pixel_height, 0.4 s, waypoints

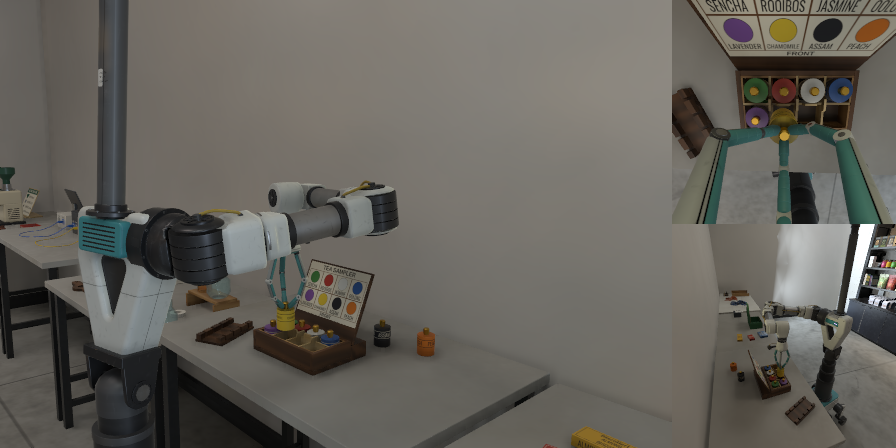R -132 463 1508, 0 100 -1, 24 -1 -97, 11, tips 0 -12 198, 11 7 199, -10 6 199. Base. Camera 610, 0 16 99, 100 -1 0

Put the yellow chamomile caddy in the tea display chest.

R285312121499500500489t500514495i481488491m519489491 B500500500
